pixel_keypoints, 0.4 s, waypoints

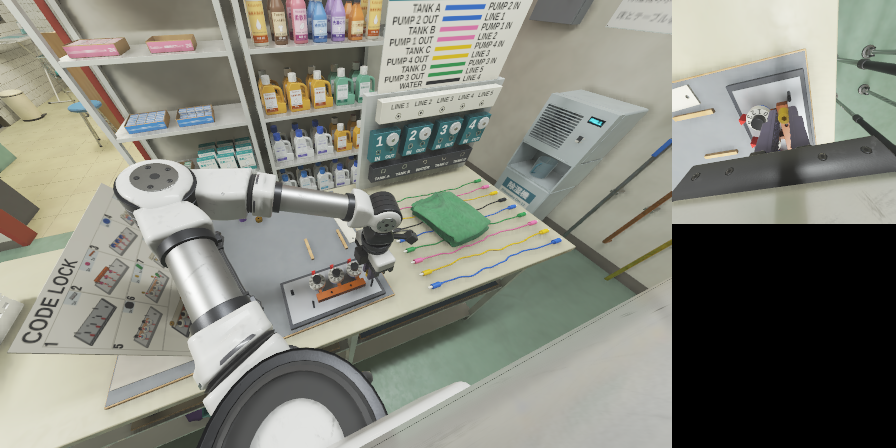R 90 129 607, -1 68 73, 37 68 -63, 15. Base. Camera 630, 0 -68 -73

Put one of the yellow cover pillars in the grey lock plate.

R543532495534567492539578500 B500500500
